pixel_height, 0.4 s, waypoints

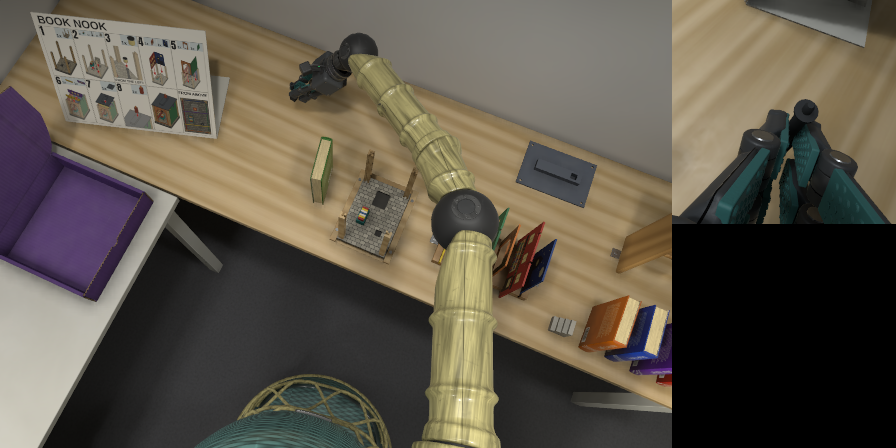R -89 1210 721, -60 80 6, 8 -1 100, 7. Base. Camera 1332, 0 96 29, 100 0 0

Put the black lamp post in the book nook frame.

R311080211499498501494 B500500500
